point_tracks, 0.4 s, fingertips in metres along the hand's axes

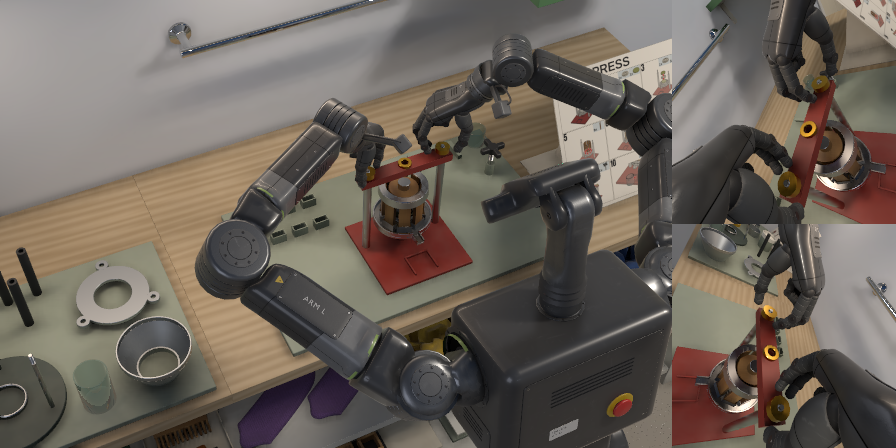R 200 -147 1756, 1 67 74, -100 -6 6, 40, tips 15 20 124, 24 75 126, 6 74 125, -10 40 66, -22 39 59. L 58 -96 1711, 1 67 74, -34 70 -63, 40, tips 15 -20 124, 23 -74 125, 6 -74 126, -10 -40 66, -21 -39 60. Base. Camera 1434, -1 -67 -74
0: (447.1, 95.3, 1.667)
1: (457.9, 145.4, 1.754)
2: (426.0, 143.8, 1.758)
3 thumb: (0.015, 0.020, 0.124)
4 index: (0.024, 0.075, 0.126)
5 middle: (0.006, 0.074, 0.125)
6 ring: (-0.010, 0.040, 0.066)
7 little: (-0.022, 0.039, 0.059)
10: (367.6, 120.8, 1.622)
11: (361.3, 181.1, 1.692)
12: (371.8, 159.5, 1.730)
13 thumb: (0.015, -0.020, 0.124)
14 index: (0.023, -0.074, 0.125)
15 middle: (0.006, -0.074, 0.126)
16 ring: (-0.010, -0.040, 0.066)
17 little: (-0.021, -0.039, 0.060)
base: (0.000, 0.000, 0.000)

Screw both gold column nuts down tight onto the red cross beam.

0: (447.1, 95.4, 1.667)
1: (458.0, 145.5, 1.754)
2: (425.8, 143.8, 1.758)
3 thumb: (0.015, 0.019, 0.124)
7 little: (-0.021, 0.039, 0.059)
10: (367.1, 120.6, 1.622)
11: (362.7, 174.7, 1.703)
12: (369.3, 165.6, 1.719)
13 thumb: (0.015, -0.035, 0.124)
14 index: (0.023, -0.061, 0.125)
15 middle: (0.006, -0.064, 0.125)
17 little: (-0.021, -0.039, 0.059)
